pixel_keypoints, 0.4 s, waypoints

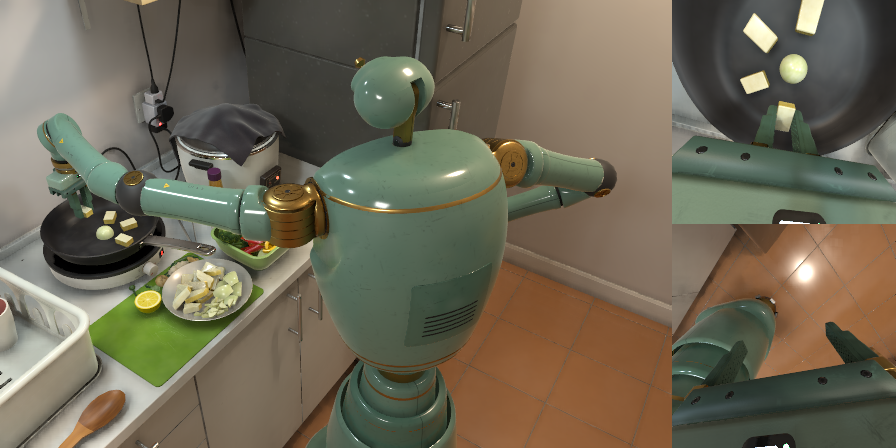R 374 148 1703, -1 79 61, 91 -24 33, 110. L -613 -35 1477, 0 79 61, -45 54 -71, 21. Base. Camera 1869, 1 -79 -61

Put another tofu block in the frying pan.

R638528500 L234422505241489506252478503 B500500500
